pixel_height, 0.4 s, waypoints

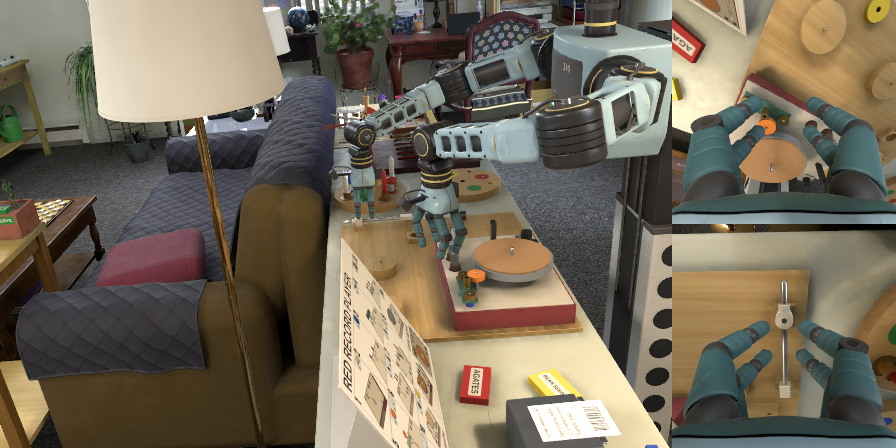R 13 706 1613, -2 100 -1, 2 1 100, 28, tips 19 -22 131, 19 23 131, -19 22 131, -19 -22 131. L 154 591 1147, 0 100 1, -48 0 88, 45, tips 18 31 131, 19 -30 131, -19 -31 131, -19 31 131. Base. Camera 772, -4 42 91, 100 10 0

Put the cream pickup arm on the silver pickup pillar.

R364217044501499499498t500502500i500497500m500498500r500502500 L438243181500500500501i500500500m500500500r500500500
